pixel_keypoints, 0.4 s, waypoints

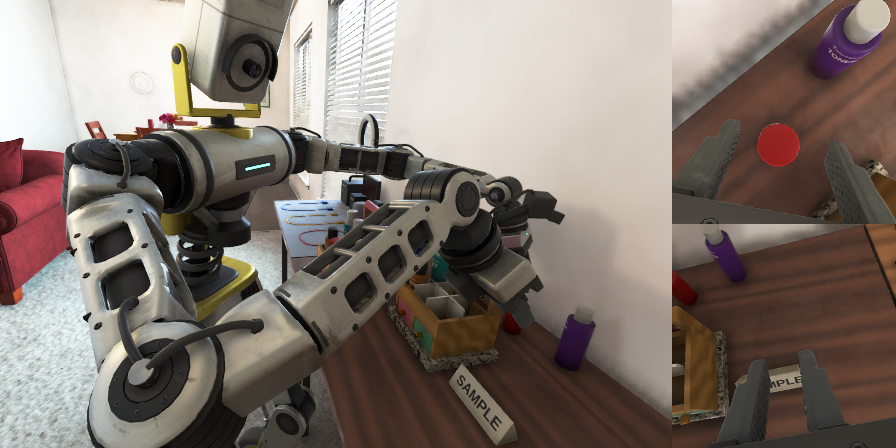R 236 114 429, 60 67 43, 27 33 -90, 23. L 428 128 730, 28 96 7, -61 23 -75, 65. Base. Camera 473, 5 -94 -33

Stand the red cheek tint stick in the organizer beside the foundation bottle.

R638541500 L668544528677630528684607526 B500500500
